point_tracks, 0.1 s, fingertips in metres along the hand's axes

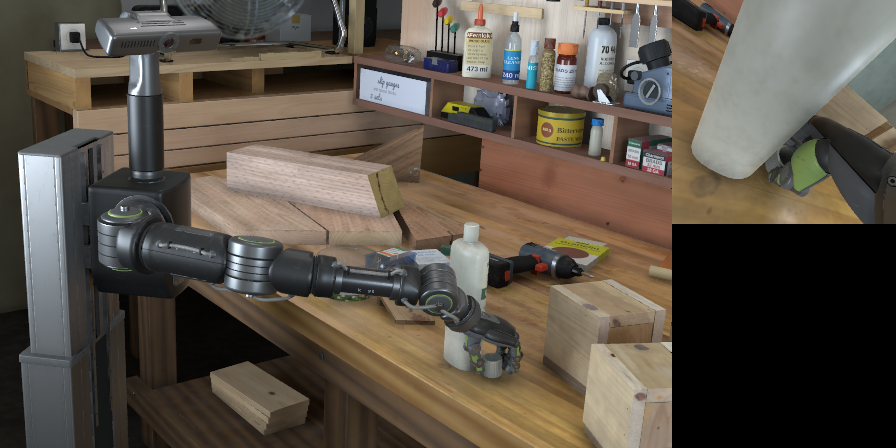R 276 244 1679, 7 90 43, 95 -20 26, 28, tips 16 27 113, 25 72 114, 6 70 114, -11 69 111, -28 70 99. Camera 731, 3 -96 -29
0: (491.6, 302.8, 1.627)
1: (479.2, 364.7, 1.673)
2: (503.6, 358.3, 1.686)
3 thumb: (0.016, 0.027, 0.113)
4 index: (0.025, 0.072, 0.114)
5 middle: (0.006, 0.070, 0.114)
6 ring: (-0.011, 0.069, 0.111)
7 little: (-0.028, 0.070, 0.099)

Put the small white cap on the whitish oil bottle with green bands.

0: (492.4, 296.2, 1.608)
1: (483.9, 357.9, 1.655)
2: (500.7, 353.6, 1.664)
3 thumb: (0.018, 0.046, 0.108)
4 index: (0.024, 0.069, 0.114)
5 middle: (0.006, 0.064, 0.112)
